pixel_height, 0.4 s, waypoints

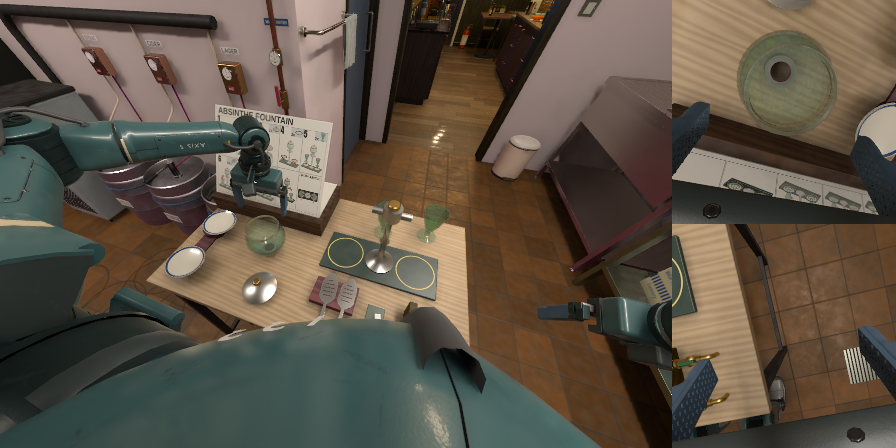R 423 399 121, 11 94 33, 94 1 -34, 110. L -203 433 443, -13 99 1, -98 -13 16, 110. Base. Head 20 49. Camera 642, 0 75 66, 100 0 0

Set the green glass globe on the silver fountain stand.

L257214184495553487500
